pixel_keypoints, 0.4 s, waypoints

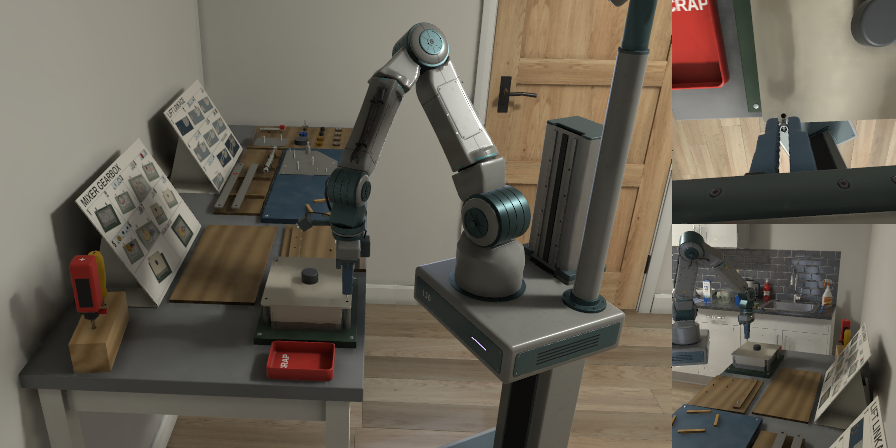R 24 130 1394, 0 90 44, 1 -44 90, 8. Base. Camera 842, 1 -90 -44

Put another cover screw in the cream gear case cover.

R511525504510604506510596501 B500500500
